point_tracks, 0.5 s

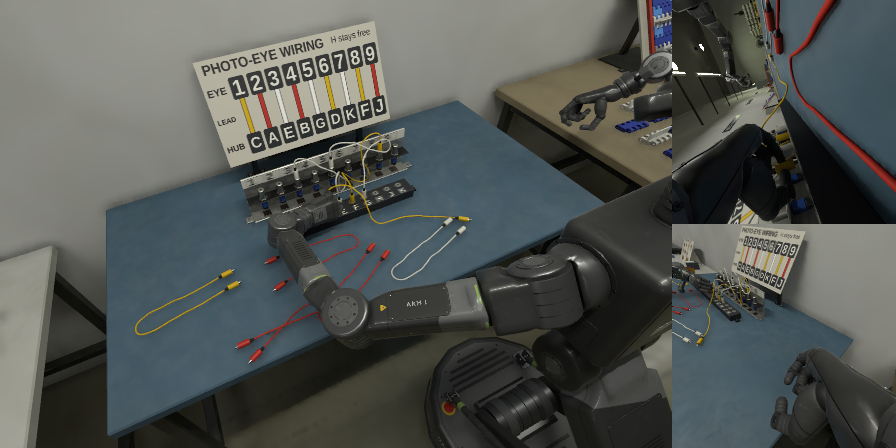R 697 -277 1037, -24 88 42, -78 -43 45, 9, tips 17 30 107, 18 64 107, 7 44 74, -10 40 66, -21 39 60. L -25 -63 1048, 1 -42 91, -99 13 7, 2, tips 18 -35 106, 19 -57 107, 6 -45 62, -10 -43 55, -22 -42 51. Base. Camera 785, -6 -67 -74
0: (595.5, 86.0, 0.987)
1: (578.4, 130.1, 1.031)
2: (567.7, 127.0, 1.044)
3: (0.017, 0.030, 0.107)
4: (0.018, 0.064, 0.107)
5: (0.007, 0.044, 0.074)
6: (-0.010, 0.040, 0.066)
7: (-0.021, 0.039, 0.060)
10: (324.7, 218.0, 0.939)
11: (322.8, 202.1, 1.049)
12: (330.0, 201.2, 1.047)
13: (0.018, -0.035, 0.106)
14: (0.019, -0.057, 0.107)
15: (0.006, -0.045, 0.062)
16: (-0.010, -0.043, 0.055)
17: (-0.022, -0.042, 0.051)
base: (0.000, 0.000, 0.000)

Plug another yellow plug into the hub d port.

0: (595.7, 86.0, 0.987)
1: (578.7, 130.1, 1.030)
2: (567.9, 127.0, 1.044)
3: (0.017, 0.029, 0.106)
4: (0.018, 0.065, 0.107)
7: (-0.022, 0.039, 0.060)
10: (325.1, 221.7, 0.951)
11: (324.2, 205.8, 1.061)
12: (330.8, 204.7, 1.059)
13: (0.022, -0.053, 0.095)
14: (0.022, -0.040, 0.096)
15: (0.006, -0.045, 0.063)
16: (-0.010, -0.043, 0.056)
